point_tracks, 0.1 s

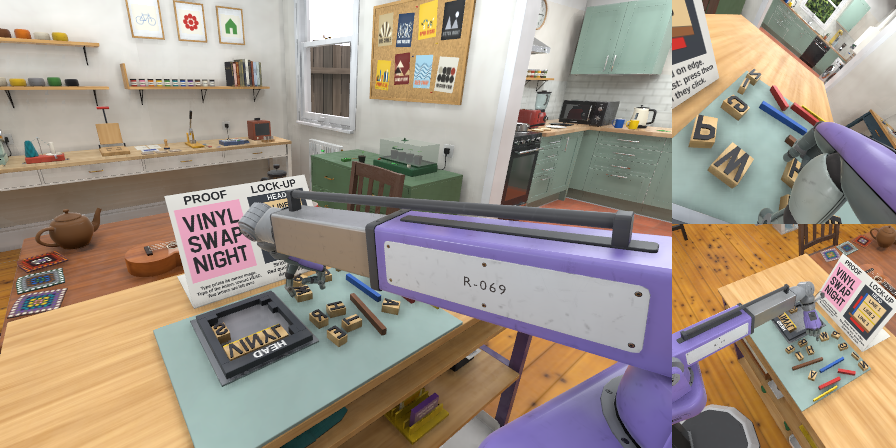R -69 160 866, -1 92 38, 91 -15 38, 37, tips 15 9 122, 15 86 123, 6 37 87, -9 31 78, -18 32 70. Base. Camera 550, 1 -92 -38
0: (306.1, 243.8, 0.819)
1: (296.1, 289.8, 0.855)
2: (317.9, 284.8, 0.876)
3: (0.015, 0.009, 0.122)
4: (0.015, 0.086, 0.123)
5: (0.006, 0.037, 0.087)
6: (-0.009, 0.031, 0.078)
7: (-0.018, 0.032, 0.070)
base: (0.000, 0.000, 0.000)

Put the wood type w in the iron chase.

0: (306.1, 243.9, 0.819)
1: (296.1, 289.8, 0.854)
2: (317.8, 284.8, 0.876)
3: (0.015, 0.008, 0.122)
4: (0.015, 0.086, 0.122)
base: (0.033, -0.001, 0.000)
